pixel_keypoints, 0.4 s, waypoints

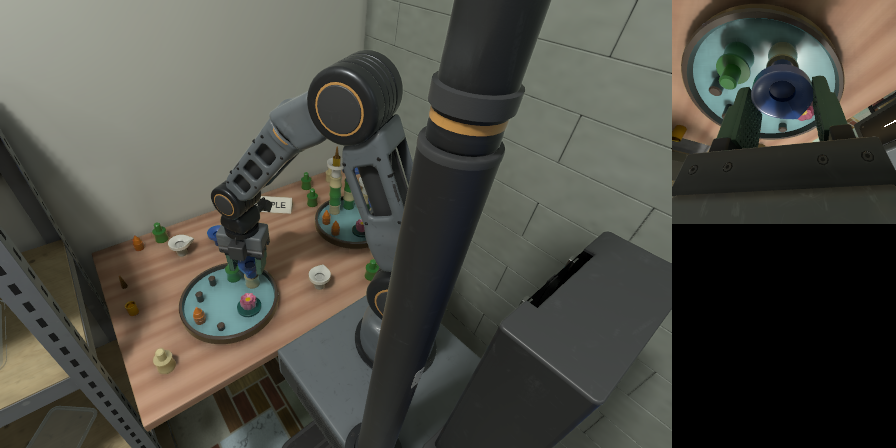R -198 88 831, -4 76 65, 99 13 -9, 50. Base. Camera 704, 4 -76 -65

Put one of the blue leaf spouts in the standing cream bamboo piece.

R405496499395553499429560499 B500500500
